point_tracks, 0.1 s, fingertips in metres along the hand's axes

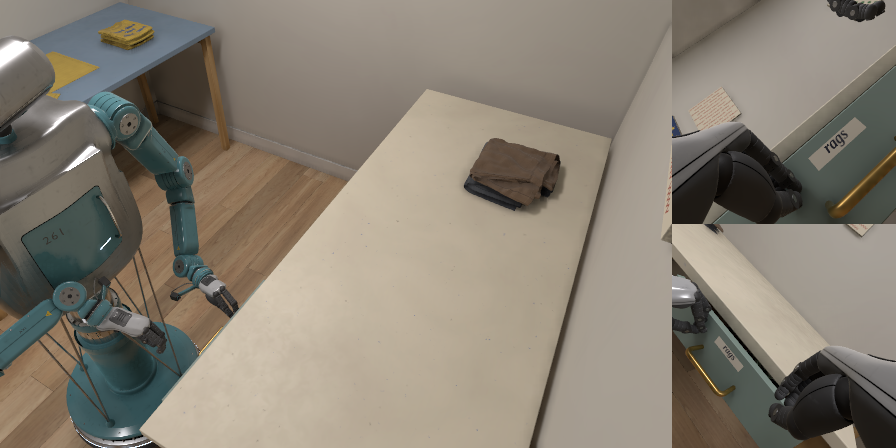R -452 296 1187, 23 73 64, 93 2 -36, 9, tips 19 48 121, 21 72 125, 4 72 125. L -284 254 1342, 61 79 2, -43 31 84, 0, tips 15 -37 124, 21 -47 125, 5 -44 122. Base. Camera 1852, 0 -71 -71
0: (126.3, 313.7, 1.110)
1: (146.5, 342.9, 1.192)
2: (155.9, 344.1, 1.182)
3 thumb: (0.019, 0.048, 0.121)
4 index: (0.021, 0.072, 0.125)
5 middle: (0.004, 0.072, 0.125)
10: (206.1, 280.5, 1.339)
11: (231.8, 315.2, 1.350)
12: (233.7, 314.1, 1.333)
13 thumb: (0.015, -0.037, 0.124)
14 index: (0.021, -0.047, 0.125)
15 middle: (0.005, -0.044, 0.122)
base: (0.000, 0.000, 0.000)

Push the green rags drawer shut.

0: (126.7, 313.9, 1.110)
1: (146.8, 343.0, 1.192)
2: (156.3, 344.3, 1.182)
3 thumb: (0.019, 0.048, 0.120)
10: (209.2, 280.9, 1.338)
11: (234.9, 315.5, 1.349)
12: (236.9, 314.4, 1.333)
13 thumb: (0.015, -0.042, 0.122)
14 index: (0.021, -0.049, 0.125)
15 middle: (0.004, -0.050, 0.125)
